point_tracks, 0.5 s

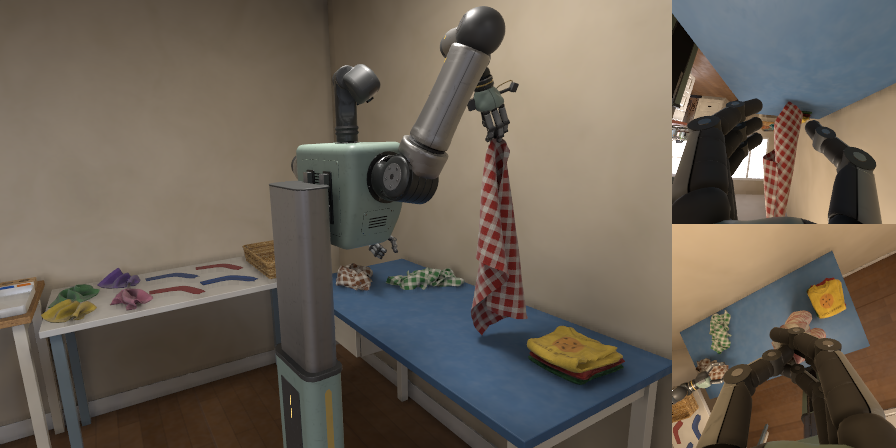R 477 -265 1317, 37 85 38, 16 34 -93, 0, tips 0 2 140, 23 -6 141, 0 16 149, -23 -5 141. L 218 112 1834, 42 76 -49, 85 -14 51, 50, tips 0 34 145, 23 -33 147, 0 -33 147, -23 -33 147. Base. Camera 1559, -5 -98 -21
0: (484.9, 96.0, 1.271)
1: (492.9, 133.9, 1.326)
2: (496.2, 135.0, 1.307)
3: (0.000, 0.002, 0.140)
4: (0.023, -0.006, 0.141)
5: (0.000, 0.016, 0.149)
6: (-0.023, -0.005, 0.141)
10: (373.9, 227.8, 1.893)
11: (393.8, 248.5, 1.852)
12: (380.6, 251.4, 1.816)
13: (0.000, 0.034, 0.145)
14: (0.023, -0.033, 0.147)
15: (0.000, -0.033, 0.147)
16: (-0.023, -0.033, 0.147)
base: (0.000, 0.000, 0.000)

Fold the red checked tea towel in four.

0: (485.5, 96.5, 1.270)
1: (493.4, 134.5, 1.325)
2: (497.1, 135.4, 1.306)
3: (0.000, 0.014, 0.133)
5: (0.000, -0.007, 0.140)
10: (373.7, 227.9, 1.895)
11: (393.6, 248.6, 1.854)
12: (380.3, 251.6, 1.819)
13: (0.000, 0.035, 0.145)
14: (0.023, -0.032, 0.147)
15: (0.000, -0.032, 0.147)
